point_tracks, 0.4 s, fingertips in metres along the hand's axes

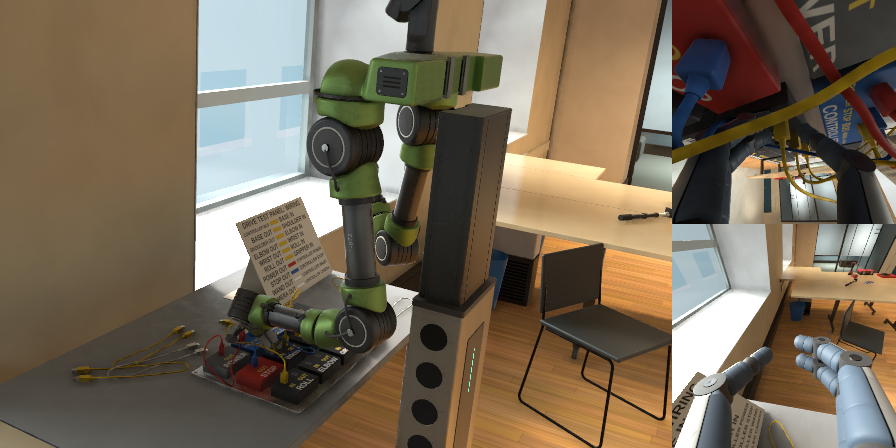R 69 -204 2376, 28 8 96, 95 7 -29, 24, tips 0 -21 145, 12 20 146, -12 20 146. L -174 320 1874, 35 68 65, -55 -41 73, 26, tips 0 23 146, 12 -20 146, -12 -20 146. Base. Camera 927, 7 -95 -29
0: (346.0, 156.5, 2.261)
1: (349.3, 162.4, 2.382)
2: (361.8, 163.0, 2.369)
3 thumb: (0.000, -0.021, 0.145)
4 index: (0.012, 0.020, 0.146)
5 middle: (-0.012, 0.020, 0.146)
10: (250.4, 316.5, 1.796)
11: (265.4, 338.7, 1.891)
12: (273.7, 348.0, 1.857)
13 thumb: (0.000, 0.023, 0.146)
14 index: (0.012, -0.020, 0.146)
15 middle: (-0.012, -0.020, 0.146)
base: (0.000, 0.000, 0.000)

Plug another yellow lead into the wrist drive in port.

0: (346.1, 156.5, 2.261)
1: (349.4, 162.4, 2.382)
2: (361.9, 163.0, 2.369)
10: (245.0, 298.4, 1.758)
11: (260.4, 322.1, 1.852)
12: (269.0, 331.8, 1.817)
13 thumb: (0.000, 0.022, 0.145)
14 index: (0.012, -0.029, 0.148)
15 middle: (-0.012, -0.020, 0.147)
